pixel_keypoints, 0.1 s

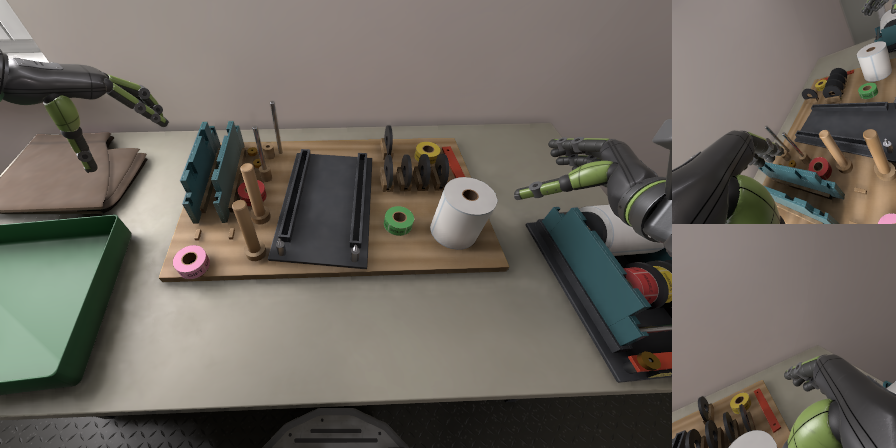R 307 -82 479, -53 -8 85, 67 -66 35, 96, tips 15 -12 123, 21 106 124, 4 106 125, -13 107 122, -28 104 102. L -311 -124 474, 18 56 81, -69 66 -30, 96, tips 15 12 123, 21 -106 124, 4 -106 125, -13 -107 122, -28 -104 102. Base. Head 0 52. Camera 545, 0 -62 -78

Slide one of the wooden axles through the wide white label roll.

R779434555661453541702395534t500500500i500500500r500500500 L218257500t500500500 B500500500
